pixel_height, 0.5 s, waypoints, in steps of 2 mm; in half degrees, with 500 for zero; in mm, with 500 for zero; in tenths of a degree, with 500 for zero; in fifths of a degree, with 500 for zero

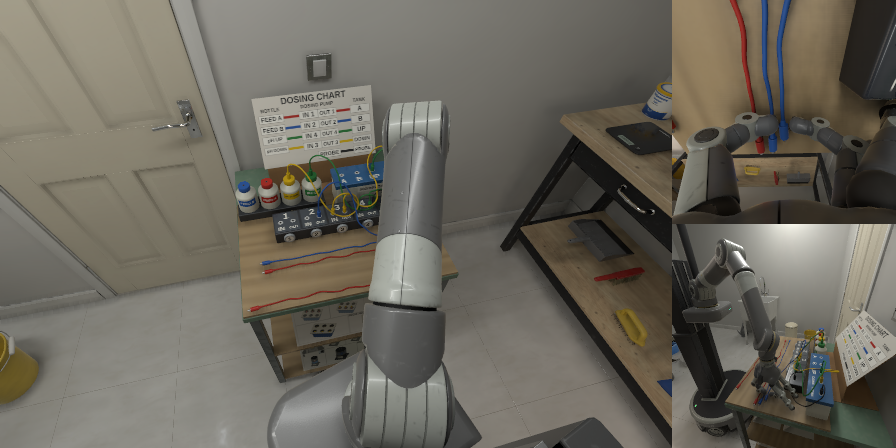R 271 885 699, 7 100 0, -13 1 99, 13, tips 0 -19 157, 30 125 157, 0 17 160, -30 124 157. Base. Head -28 50. Camera 1665, 0 77 64, 100 0 0

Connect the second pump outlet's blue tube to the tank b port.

R414231389500500500492t500500500i500500500m500491500r500500501
